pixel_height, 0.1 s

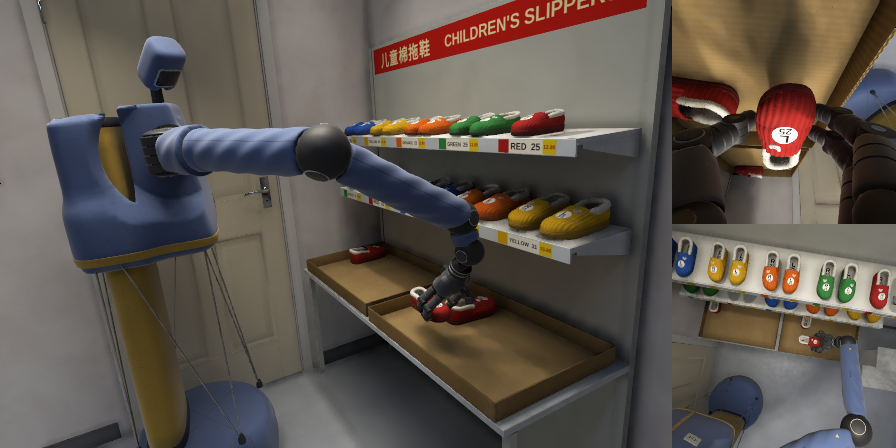R 258 606 1165, -23 85 48, -90 -1 -43, 63, tips 0 -44 176, 15 43 178, -15 42 178. Base. Camera 729, -2 26 97, 100 9 0

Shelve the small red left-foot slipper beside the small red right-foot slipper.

R437306130500503500485t500517496i500484497m500484497 B500500500
